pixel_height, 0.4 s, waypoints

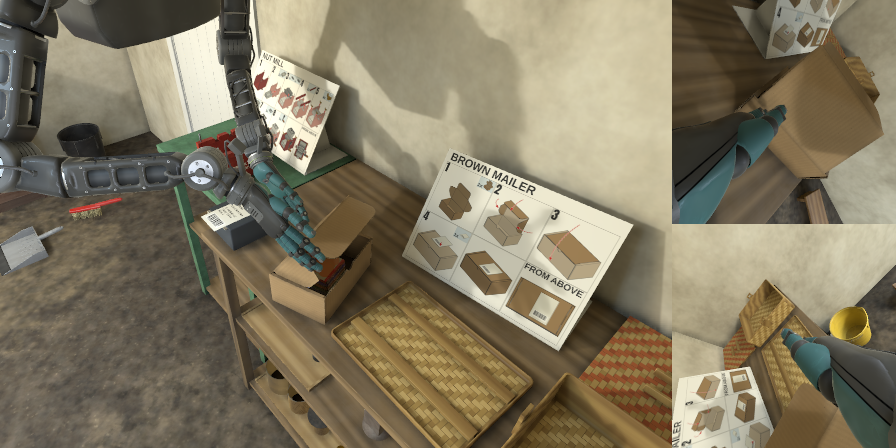R -35 545 685, 86 28 42, 24 51 -83, 28, tips 55 104 74, 26 141 100, 5 153 102, -17 145 97. L -163 689 868, -22 31 -93, -84 -55 2, 30, tips 55 -103 74, 27 -143 96, 4 -153 102, -17 -145 98. Base. Camera 832, 0 64 77, 100 0 0

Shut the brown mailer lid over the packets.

R316212287500500500501i501503496r500499500 L268217135500501500501t501500500r500501500 B500500500
